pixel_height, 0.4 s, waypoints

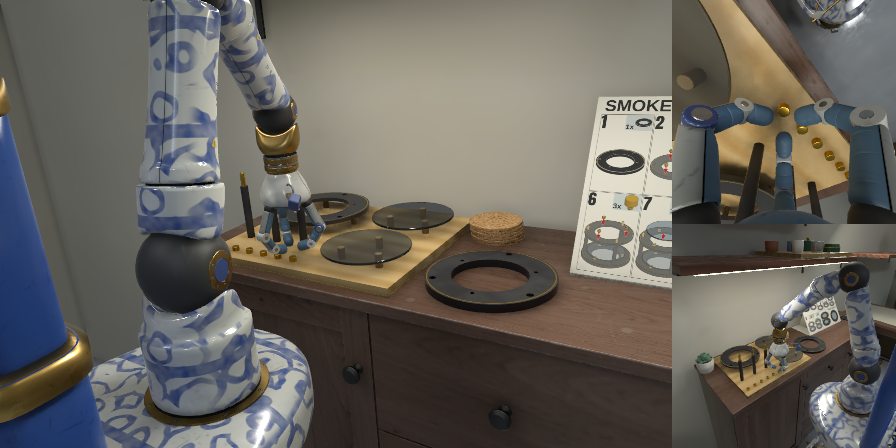R -118 390 1009, -1 100 0, -97 -1 25, 24, tips 0 -20 132, 17 10 132, -17 10 132. Base. Camera 431, -3 33 94, 100 9 0

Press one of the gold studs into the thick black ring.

R291256027500500500499t500501500i500501500m500501500 B500500500
